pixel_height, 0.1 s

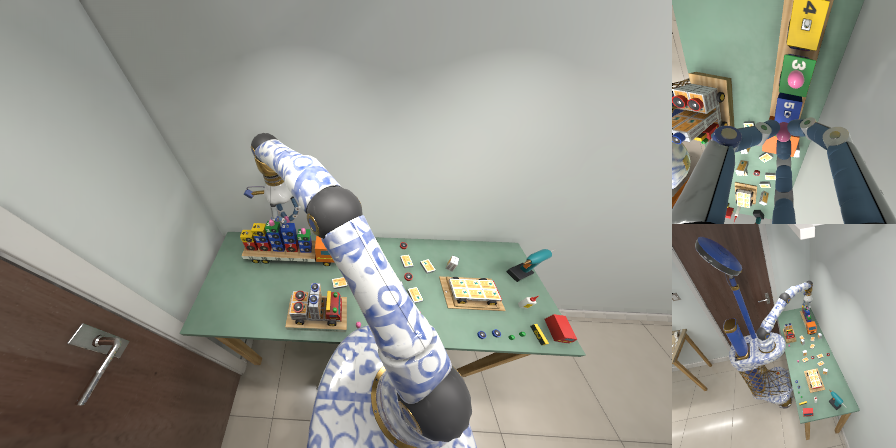R -170 561 520, 6 100 -8, 39 5 92, 12, tips 0 -14 145, 12 7 145, -12 7 145. Base. Camera 800, 0 75 66, 100 0 0

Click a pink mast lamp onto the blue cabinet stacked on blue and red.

R285218234500500500488t500513493i484490489m516491491 B500500500
